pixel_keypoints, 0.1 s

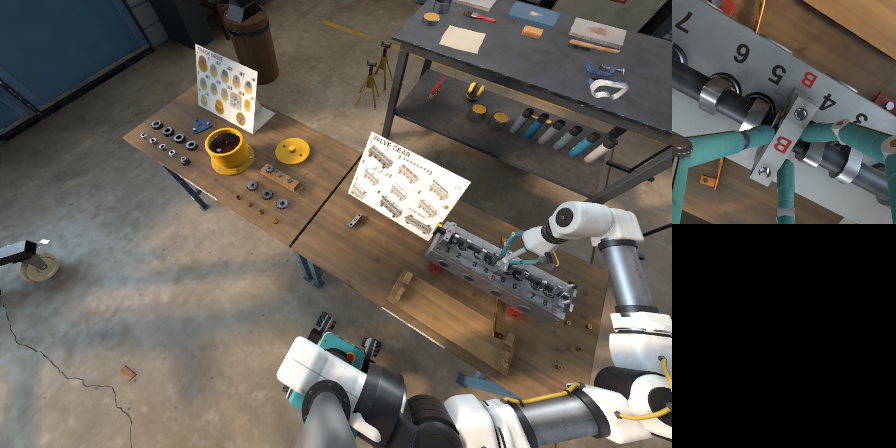R 573 120 849, 1 45 89, -83 -49 26, 26, tips 0 -15 201, 17 12 200, -18 12 200. Base. Camera 1009, -1 -44 -90

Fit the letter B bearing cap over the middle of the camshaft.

R692532500676558499659545502t500499500i501499500m499499499
